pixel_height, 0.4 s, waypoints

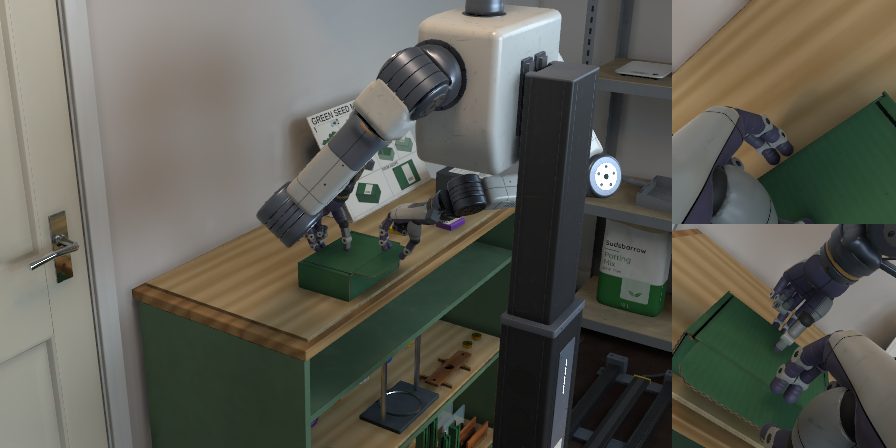R 127 796 1816, -25 95 17, -80 -30 52, 26, tips 15 26 124, 23 68 126, 6 67 125, -10 40 66, -22 39 60. L -9 827 1903, 22 96 -14, 80 -26 -54, 57, tips 15 -10 124, 24 -82 125, 6 -83 125, -10 -40 66, -22 -39 59. Base. Camera 903, 0 38 93, 100 0 0

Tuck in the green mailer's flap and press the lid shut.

R395251102500500500493t500505500i501494500m500495500r500500499l500500500 L332246076500500500501t500500500i500499500m500500500r500500500l501499500 B500500500
